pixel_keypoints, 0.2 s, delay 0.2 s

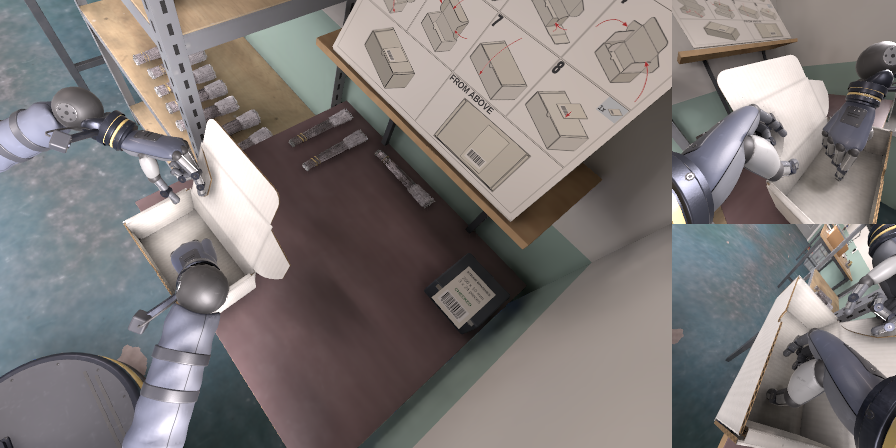R -277 106 735, -4 41 91, -58 -75 31, 40, tips 16 9 125, 15 84 126, 6 43 74, -10 40 66, -21 39 59. L -285 -59 691, 30 79 53, -95 24 18, 26, tips 15 -18 125, 16 -74 125, 6 -44 74, -9 -40 65, -22 -39 60. Base. Camera 1528, 13 -46 -88

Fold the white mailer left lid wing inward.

R347552523372598519360567517t502502499i502499501m500500500r500500500l500500500 L320367508343457508367447507t500500500i500499500m499500500r499499502l500500500 B500500500
